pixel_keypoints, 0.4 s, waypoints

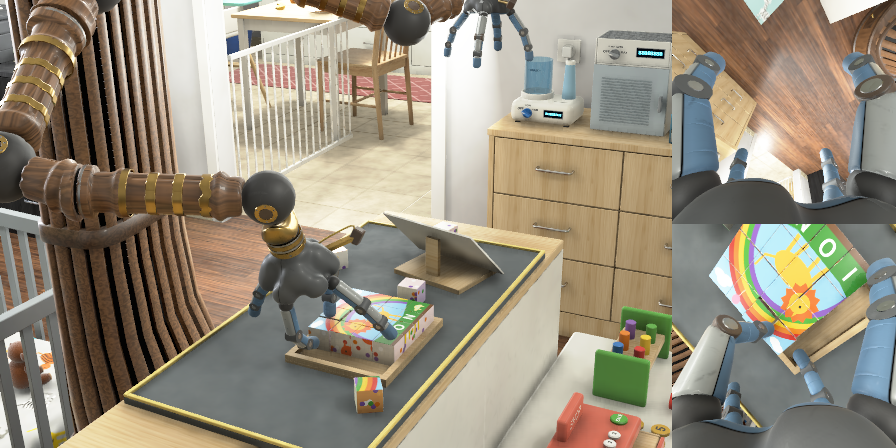R -26 168 1564, 27 74 62, -41 67 -62, 47, tips 0 -33 179, 132 0 168, 0 34 180, -131 0 169. L 403 -453 2464, 4 93 37, -39 36 -85, 195, tips 0 110 179, 110 0 179, 0 -110 179, -110 0 179. Base. Camera 801, -4 -93 -37

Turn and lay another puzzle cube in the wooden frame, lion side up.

R464571501493623502475670500t500500500i511500492m500499499r488500490 L651176500639257500659233500 B500500500
